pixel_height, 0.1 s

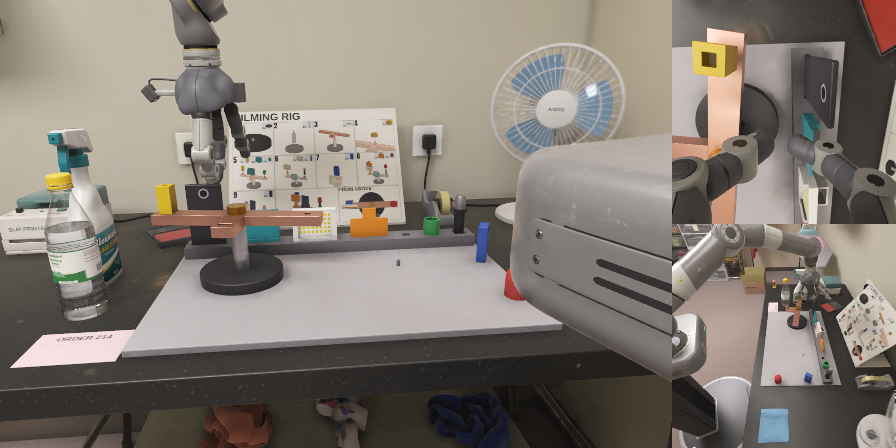R -216 147 779, -1 100 7, 1 -7 100, 10, tips 0 -21 174, 30 123 158, 0 13 175, -30 122 160. Camera 330, -1 30 95, 100 2 0

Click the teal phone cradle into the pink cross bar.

R238181159502494499498t500500501i500500499m500502501r500502498
